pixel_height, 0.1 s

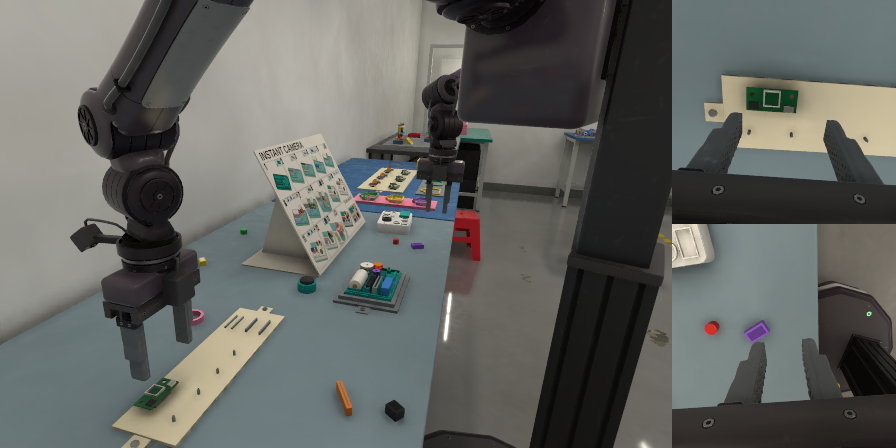R 266 280 1031, 0 100 0, 96 0 -29, 30. L -210 320 454, 0 100 1, 31 -1 95, 70. Base. Camera 391, 1 31 95, 100 -3 0

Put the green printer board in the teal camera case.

R436206111500500500500 L152363060500498501500 B500500500
